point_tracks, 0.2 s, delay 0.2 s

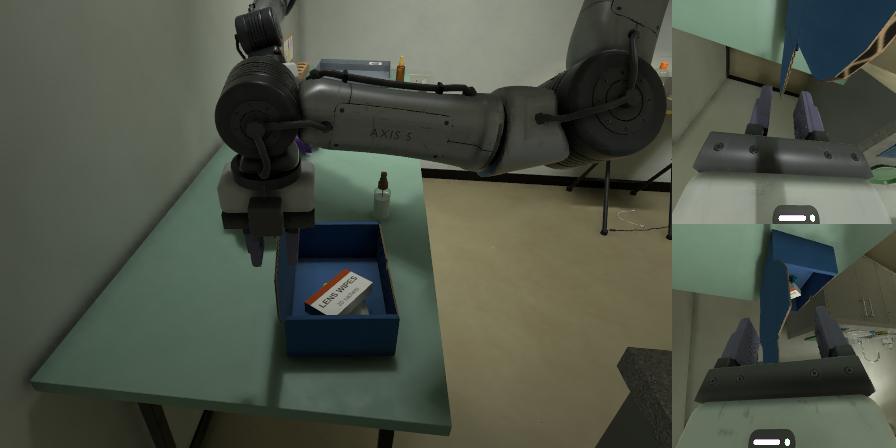R -103 -193 819, 23 97 7, 88 -24 42, 69. L -71 28 501, -1 78 62, 100 -1 3, 30. Base. Camera 1355, 1 -83 -56
0: (265.6, 58.9, 0.811)
1: (258.6, 125.0, 0.800)
2: (302.2, 118.4, 0.838)
10: (264.7, 157.0, 0.426)
11: (295.6, 246.9, 0.502)
12: (252.9, 247.5, 0.500)
base: (0.000, 0.000, 0.000)

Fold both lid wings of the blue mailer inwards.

0: (243.9, 68.0, 0.820)
1: (243.3, 135.3, 0.823)
2: (287.4, 120.9, 0.835)
10: (264.6, 157.0, 0.426)
11: (295.6, 246.9, 0.502)
12: (252.9, 247.5, 0.500)
